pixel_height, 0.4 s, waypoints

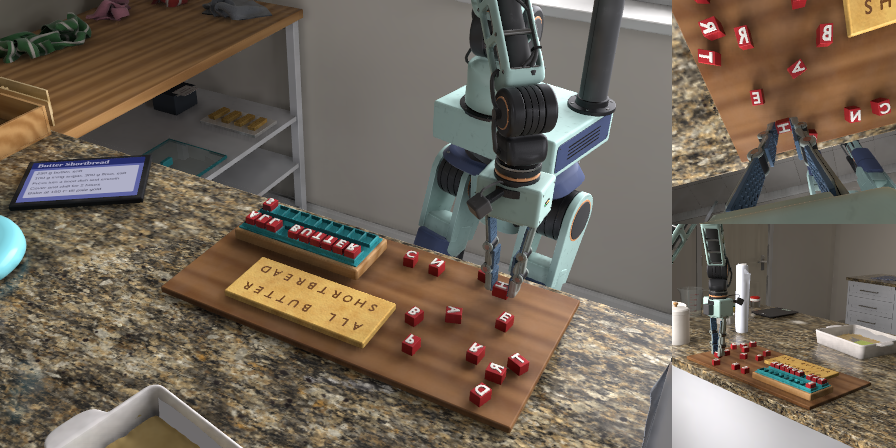R 241 733 953, 0 100 0, -84 0 54, 23. Base. Camera 785, -1 55 83, 100 2 0

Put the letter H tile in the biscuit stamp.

R451232107500538499494 B500500500
